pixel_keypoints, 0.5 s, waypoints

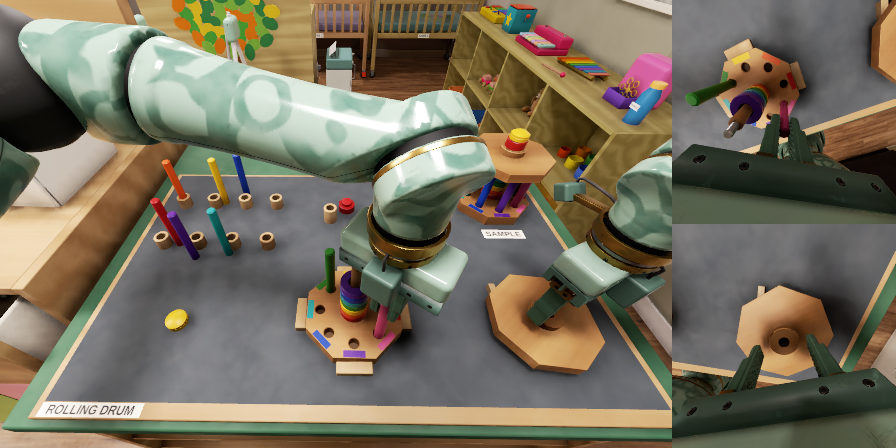R 302 110 401, -1 69 73, 91 -29 28, 60. L 61 99 357, 0 69 72, 81 43 -41, 13. Base. Head 0 46. Camera 440, 0 -69 -73

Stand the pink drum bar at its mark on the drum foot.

R780537499 L565526505567637494532604513 B500500500
